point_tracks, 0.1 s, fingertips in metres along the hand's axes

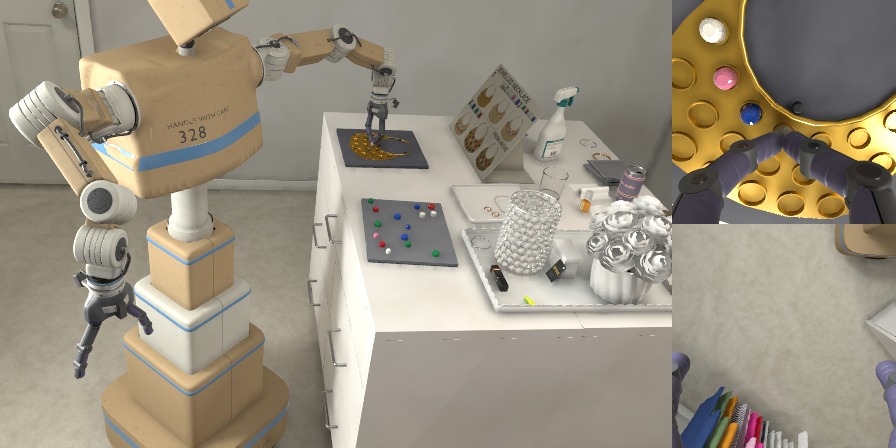R -405 229 1191, -9 82 56, 62 -40 68, 126, tips 0 -74 146, 0 74 147. L 133 -299 2295, -9 82 56, 57 50 -65, 0, tips 0 7 146, 0 -9 147. Base. Camera 1071, 9 -82 -56
0: (107.8, 298.3, 1.123)
1: (79.4, 369.5, 1.141)
2: (147.0, 327.5, 1.240)
3 thumb: (0.000, -0.074, 0.146)
4 index: (0.000, 0.074, 0.147)
10: (376.9, 107.1, 2.228)
11: (374.4, 139.6, 2.289)
12: (371.0, 137.2, 2.302)
13 thumb: (0.000, 0.007, 0.146)
14 index: (0.000, -0.009, 0.147)
base: (0.000, 0.000, 0.000)

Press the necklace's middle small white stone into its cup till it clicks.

0: (107.0, 299.1, 1.122)
1: (78.6, 370.4, 1.140)
2: (146.3, 328.2, 1.240)
10: (376.5, 109.5, 2.232)
11: (373.9, 141.8, 2.292)
12: (370.5, 139.5, 2.305)
13 thumb: (0.000, 0.005, 0.145)
14 index: (0.000, -0.005, 0.145)
